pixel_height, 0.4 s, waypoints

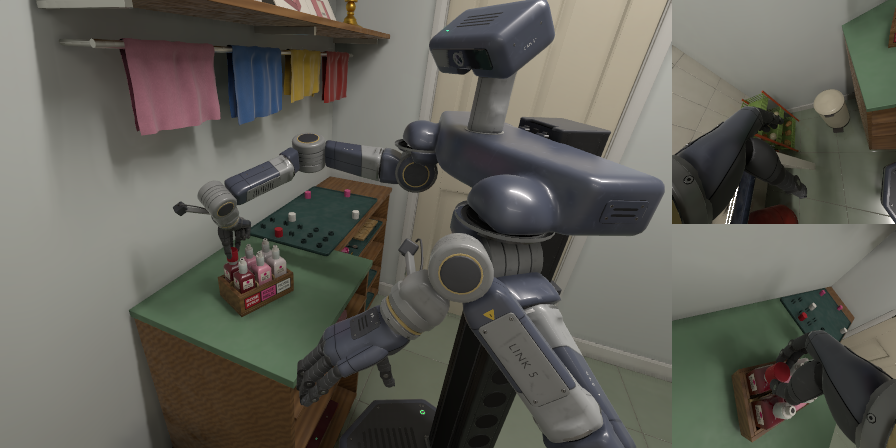R -279 514 827, 0 100 0, -3 0 100, 24, tips 18 27 124, 24 67 126, 6 66 125, -10 43 56, -22 42 51. L 34 414 327, 0 100 0, 100 0 5, 96, tips 15 12 123, 21 -106 124, 4 -106 125, -13 -107 122, -28 -104 102. Base. Camera 678, 2 45 89, 100 -4 0

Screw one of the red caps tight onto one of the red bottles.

R231250164500500500508t500495500i500505500m500505500r500500500l501499501 L347379264 B500500500
